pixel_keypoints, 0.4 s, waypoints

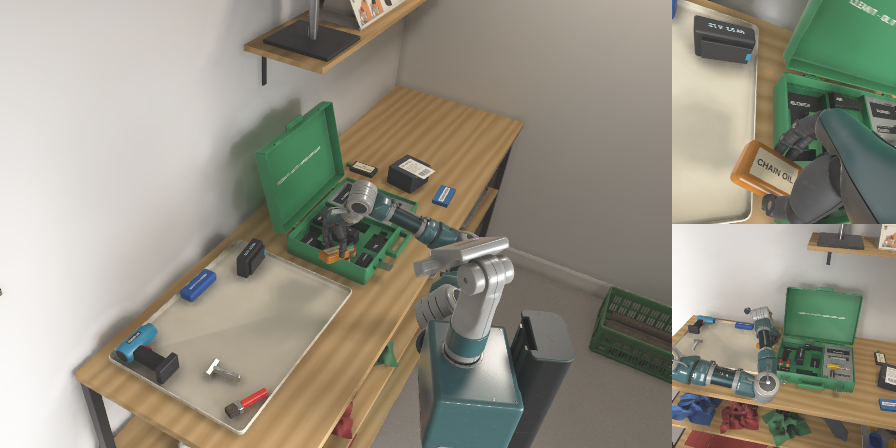R -3 72 1737, -1 90 44, -55 -37 75, 42, tips 14 15 124, 24 71 125, 6 72 125, -10 43 56, -22 41 51. Base. Camera 1284, 7 -78 -62

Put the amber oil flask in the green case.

R526447560536503564523498552t503533492i498485496m499483494r500500500l500500500 B500500500
